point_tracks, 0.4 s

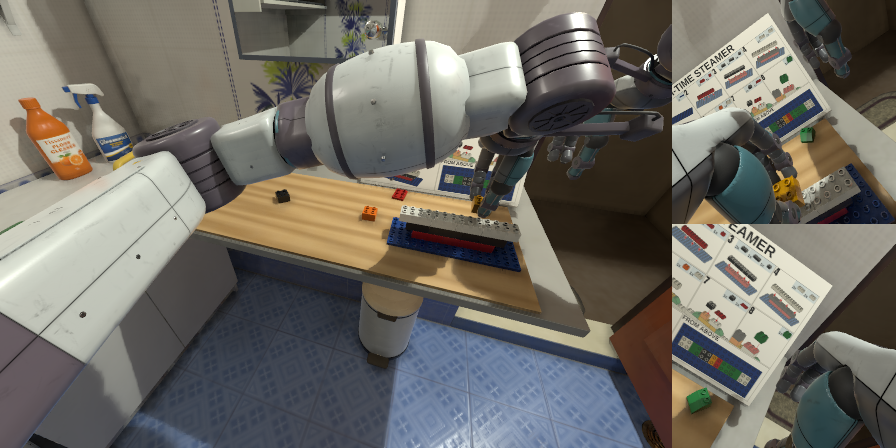R 472 -128 534, 0 79 61, 31 -58 75, 58, tips 21 19 153, 34 97 154, 9 97 154. L 274 -46 488, 1 75 66, -31 63 -72, 25, tips 22 -33 153, 35 -77 155, 10 -80 154. Base. Head 11 38. Camera 388, 0 -79 -61
0: (604.5, 95.6, 0.460)
1: (574.7, 168.1, 0.504)
2: (561.0, 152.6, 0.563)
3: (0.021, 0.019, 0.153)
4: (0.034, 0.097, 0.154)
5: (0.009, 0.097, 0.154)
10: (510.7, 135.4, 0.409)
11: (484.2, 205.4, 0.472)
12: (481.9, 191.7, 0.504)
13: (0.022, -0.033, 0.153)
14: (0.035, -0.077, 0.155)
15: (0.010, -0.080, 0.154)
base: (0.000, 0.000, 0.000)
head: (0.198, 0.660)

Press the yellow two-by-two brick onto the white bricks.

0: (604.4, 95.8, 0.460)
1: (574.7, 168.2, 0.505)
2: (560.9, 152.7, 0.563)
10: (509.1, 136.3, 0.412)
11: (483.3, 203.8, 0.478)
12: (481.3, 194.6, 0.501)
13: (0.027, -0.069, 0.140)
14: (0.031, -0.056, 0.148)
15: (0.008, -0.063, 0.147)
